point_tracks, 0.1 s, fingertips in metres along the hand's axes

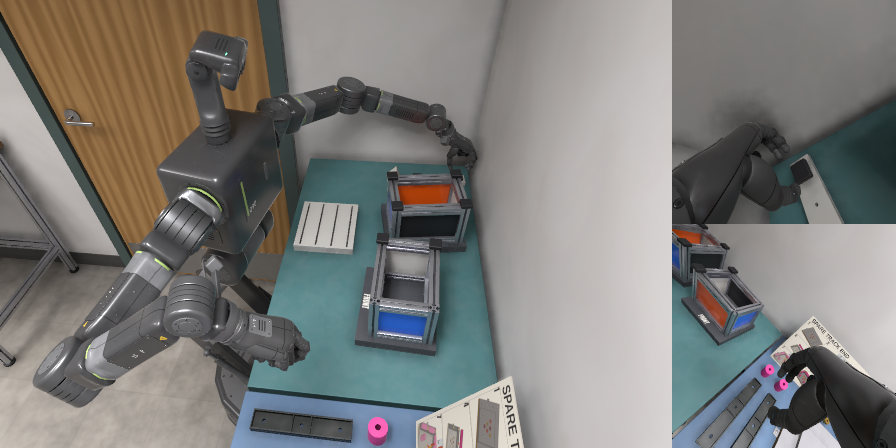R -106 239 801, 3 71 70, 99 -10 5, 43, tips 15 18 124, 24 75 126, 6 76 125, -10 40 66, -22 39 59. L 449 -209 1591, 5 71 70, -100 1 6, 45, tips 15 -16 124, 24 -78 125, 6 -75 125, -10 -40 66, -21 -39 60. Base. Camera 1904, -3 -71 -70
0: (267.6, 317.0, 0.716)
1: (259.5, 355.8, 0.799)
2: (294.1, 351.8, 0.802)
3 thumb: (0.015, 0.018, 0.124)
4 index: (0.024, 0.075, 0.126)
5 middle: (0.006, 0.076, 0.125)
6 ring: (-0.010, 0.040, 0.066)
7 little: (-0.022, 0.039, 0.059)
10: (463.8, 137.2, 1.507)
11: (449.5, 165.5, 1.593)
12: (467.7, 165.2, 1.589)
13 thumb: (0.015, -0.016, 0.124)
14 index: (0.024, -0.078, 0.125)
15 middle: (0.006, -0.075, 0.125)
16 ring: (-0.010, -0.040, 0.066)
17 little: (-0.021, -0.039, 0.060)
base: (0.000, 0.000, 0.000)

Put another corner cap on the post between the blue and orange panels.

0: (268.4, 317.0, 0.716)
1: (260.0, 355.8, 0.799)
2: (294.6, 351.9, 0.802)
4 index: (0.024, 0.076, 0.126)
7 little: (-0.021, 0.039, 0.058)
10: (465.2, 138.4, 1.506)
11: (450.1, 166.6, 1.591)
12: (468.9, 166.5, 1.588)
13 thumb: (0.015, -0.017, 0.124)
15 middle: (0.006, -0.079, 0.126)
